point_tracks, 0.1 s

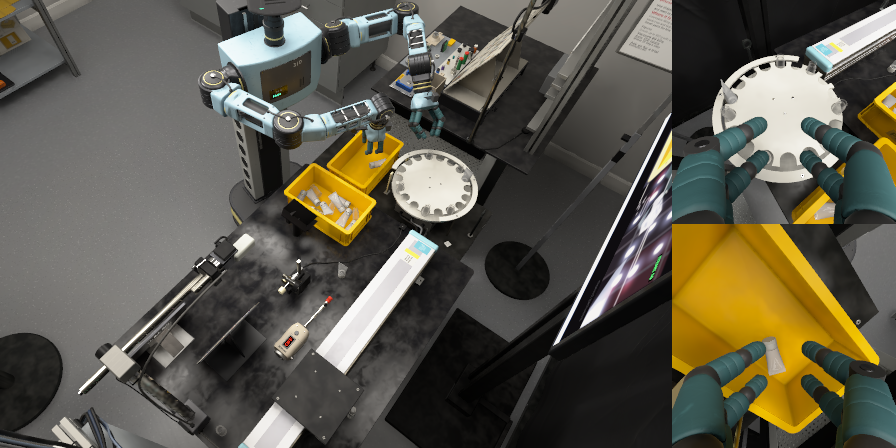R 126 -283 1618, -8 39 92, -16 -91 37, 32, tips 19 -24 131, 19 24 131, -19 25 131, -19 -25 131. L 305 -300 1486, 17 95 25, -95 22 -20, 30, tips 19 23 131, 19 -23 131, -19 -23 131, -19 24 131. Base. Camera 2110, 5 -53 -85
0: (375.2, 124.9, 1.508)
1: (371.2, 150.7, 1.608)
2: (368.4, 138.5, 1.627)
3: (0.019, -0.024, 0.131)
4: (0.019, 0.024, 0.131)
5: (-0.019, 0.025, 0.131)
6: (-0.019, -0.025, 0.131)
10: (422.6, 95.6, 1.457)
11: (420.1, 134.0, 1.481)
12: (433.9, 131.2, 1.491)
13: (0.019, 0.023, 0.131)
14: (0.019, -0.023, 0.131)
15: (-0.019, -0.023, 0.131)
16: (-0.019, 0.024, 0.131)
base: (0.000, 0.000, 0.000)

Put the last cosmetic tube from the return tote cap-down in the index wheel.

0: (372.8, 124.0, 1.508)
1: (372.8, 150.1, 1.607)
2: (369.3, 138.4, 1.628)
10: (422.6, 95.6, 1.457)
11: (420.1, 134.0, 1.481)
12: (433.9, 131.3, 1.491)
15: (-0.019, -0.022, 0.131)
